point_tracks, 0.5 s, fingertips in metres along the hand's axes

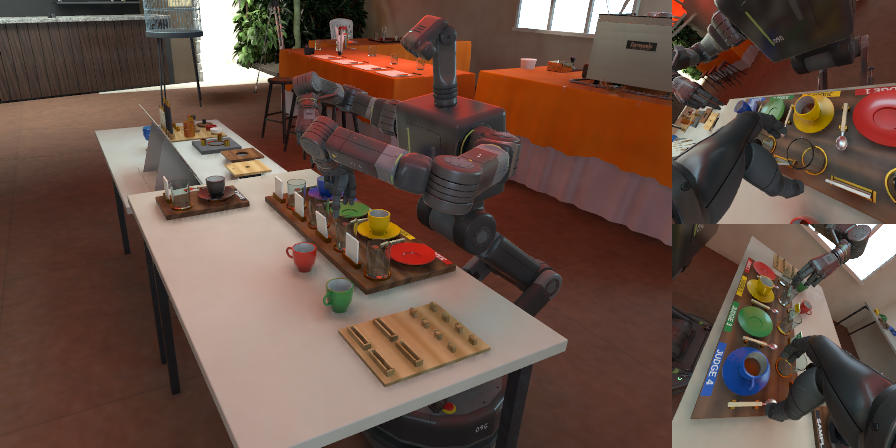R -67 -216 1643, -1 91 41, 10 40 -91, 74, tips 14 2 124, 24 91 125, 6 92 126, -10 41 66, -21 39 59. L 16 -44 1301, -1 92 40, -34 38 -86, 76, tips 15 -1 124, 23 -92 125, 6 -92 126, -10 -41 65, -21 -40 59. Base. Camera 622, 1 -91 -40
0: (313.0, 114.7, 1.594)
1: (312.4, 149.1, 1.686)
2: (314.4, 157.8, 1.600)
3 thumb: (0.014, 0.002, 0.124)
4 index: (0.024, 0.091, 0.125)
5 middle: (0.006, 0.092, 0.126)
6 ring: (-0.010, 0.041, 0.066)
7 little: (-0.021, 0.039, 0.059)
10: (342.1, 157.9, 1.253)
11: (334.9, 212.1, 1.260)
12: (347.7, 198.4, 1.343)
13 thumb: (0.015, -0.001, 0.124)
14 index: (0.023, -0.092, 0.125)
15 middle: (0.006, -0.092, 0.126)
16 ring: (-0.010, -0.041, 0.065)
17 little: (-0.021, -0.040, 0.059)
base: (0.000, 0.000, 0.000)

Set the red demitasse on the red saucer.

0: (312.9, 114.9, 1.594)
1: (312.3, 149.3, 1.686)
2: (314.3, 158.0, 1.600)
3 thumb: (0.015, 0.002, 0.124)
10: (312.6, 171.5, 1.208)
11: (312.3, 228.2, 1.211)
12: (313.3, 212.2, 1.299)
16 ring: (-0.010, -0.040, 0.065)
